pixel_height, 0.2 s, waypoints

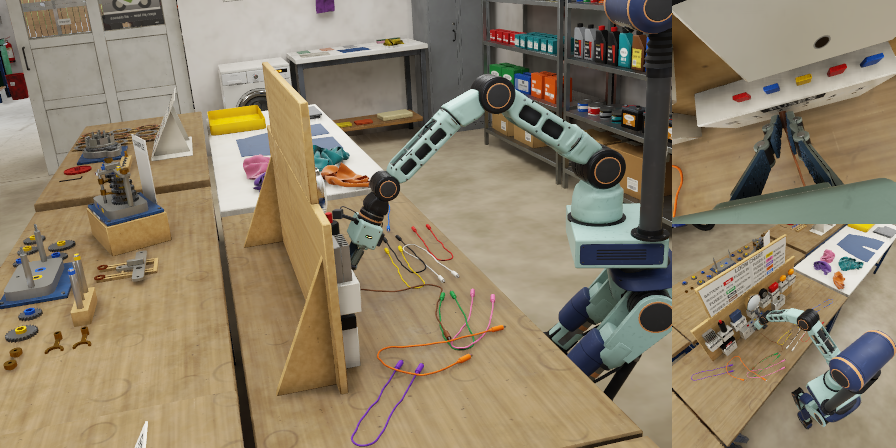R -61 785 1692, -47 88 -9, -19 0 98, 10. Base. Camera 855, -3 34 94, 100 10 0

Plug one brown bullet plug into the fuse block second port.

R341281071500500500490 B500500500
